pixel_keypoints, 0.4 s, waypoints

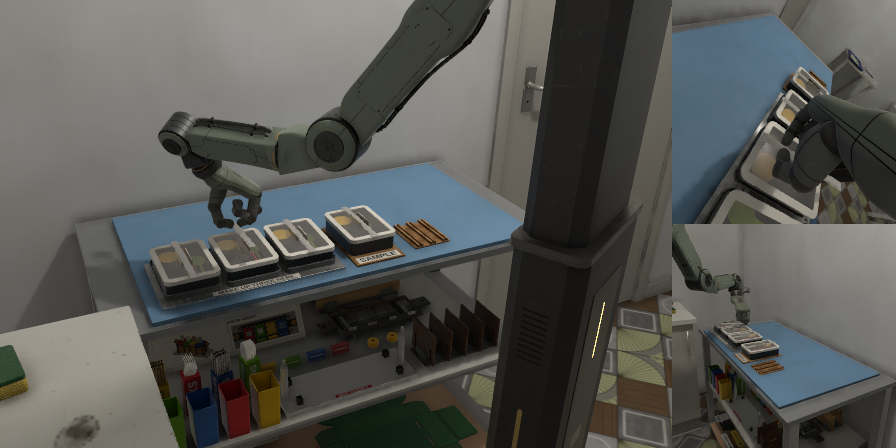R -222 10 1516, -6 92 39, 90 -12 42, 0, tips 23 42 129, 25 68 131, 8 54 76, -13 52 68. Base. Camera 1599, 1 -89 -45

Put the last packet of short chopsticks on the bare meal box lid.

R397438502397514505405512504t500504498i501496498m500499501r500499500 B500500500
